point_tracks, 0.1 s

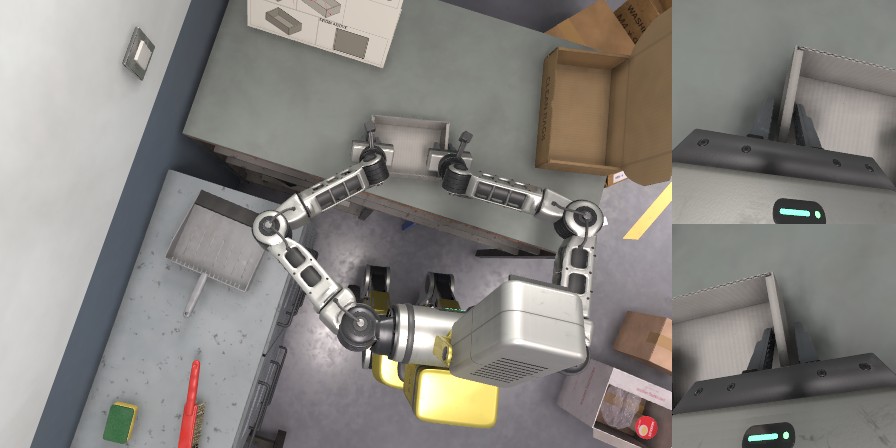R 305 -218 1250, 5 -52 85, 100 9 0, 28. L 97 -237 1251, 2 -50 86, 99 10 4, 28. Base. Camera 1256, 1 -7 -100
0: (449.4, 163.7, 1.148)
1: (433.6, 145.7, 1.250)
2: (450.4, 147.3, 1.250)
10: (371.3, 155.5, 1.148)
11: (377.5, 140.9, 1.252)
12: (360.7, 139.0, 1.250)
base: (0.000, 0.000, 0.000)

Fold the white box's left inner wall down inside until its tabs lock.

0: (448.9, 164.2, 1.151)
1: (433.2, 145.6, 1.252)
2: (450.1, 147.1, 1.252)
10: (372.2, 155.9, 1.144)
11: (378.0, 140.2, 1.248)
12: (361.2, 138.3, 1.245)
